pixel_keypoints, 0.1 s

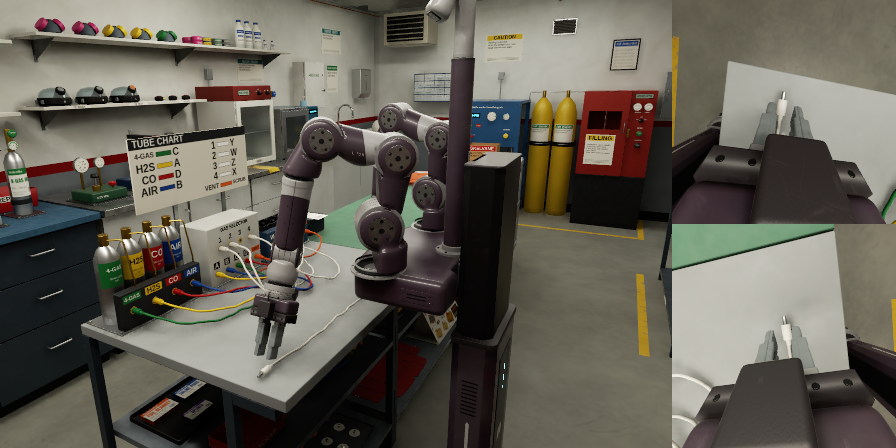R 194 110 1655, 23 76 61, 86 13 -49, 23. L -157 287 1078, -20 98 -9, -87 -13 48, 23. Base. Camera 623, -2 -96 -28

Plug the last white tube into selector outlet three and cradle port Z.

R549507501 L441610500 B500500500
